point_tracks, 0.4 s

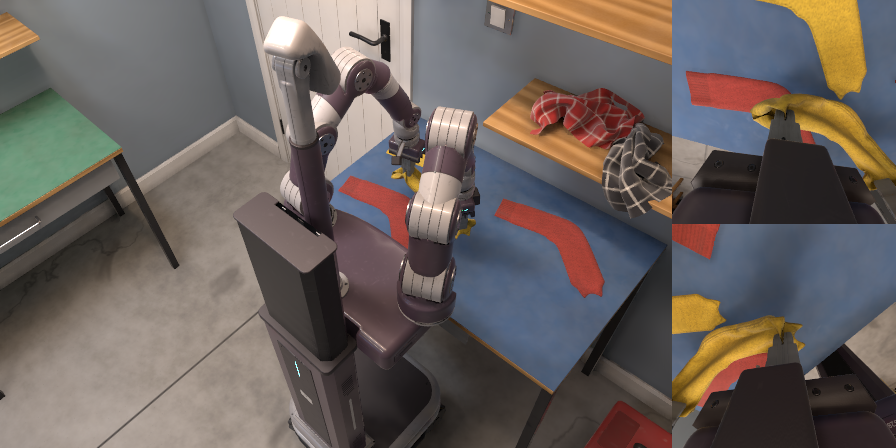R 334 -2 1496, 18 64 75, 10 74 -66, 2. L 213 -158 1643, 14 59 80, 83 37 -42, 2. Base. Camera 2066, -9 -64 -76
0: (459.5, 191.8, 1.406)
1: (459.0, 219.3, 1.503)
2: (461.1, 225.6, 1.488)
10: (406.1, 140.1, 1.547)
11: (411.0, 170.4, 1.638)
12: (404.3, 167.8, 1.648)
base: (0.000, 0.000, 0.000)

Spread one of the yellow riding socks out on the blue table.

0: (443.5, 172.9, 1.455)
1: (445.9, 200.5, 1.551)
2: (447.6, 205.8, 1.538)
10: (394.4, 124.8, 1.593)
11: (400.2, 153.5, 1.687)
12: (394.4, 151.4, 1.696)
